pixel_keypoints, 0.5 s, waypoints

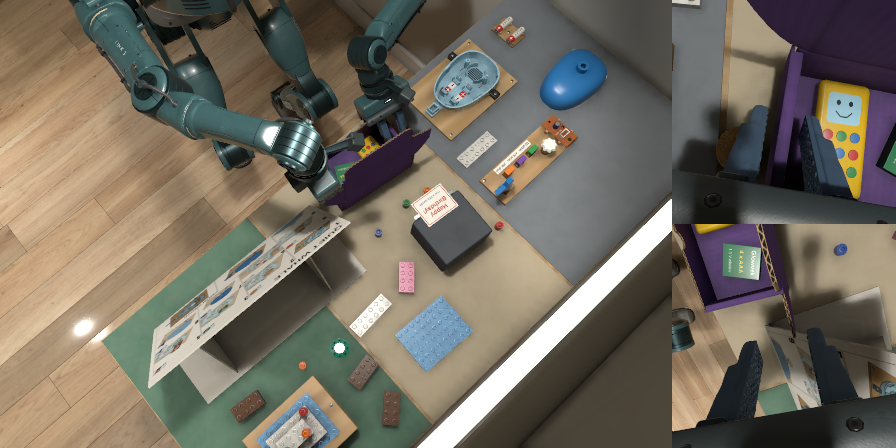R -23 -74 1050, 17 20 96, 55 79 -26, 36. L 130 -189 1233, 34 67 66, -84 53 -10, 26. Base. Camera 1190, -5 -27 -96

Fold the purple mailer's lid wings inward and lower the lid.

R473409500 L543286473550363476567350475 B500500500
